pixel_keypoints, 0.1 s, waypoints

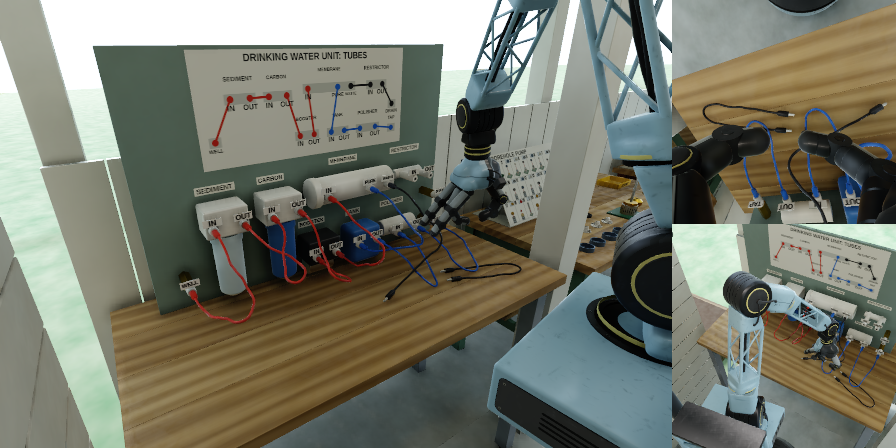R 361 -8 991, 13 88 45, -97 21 -13, 26, tips 0 -26 158, 30 125 156, 0 24 160, -30 125 157. Base. Camera 636, -3 -92 -39

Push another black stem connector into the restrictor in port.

R618463474620521487612530471t500500500i500500500m500500500 B500500500
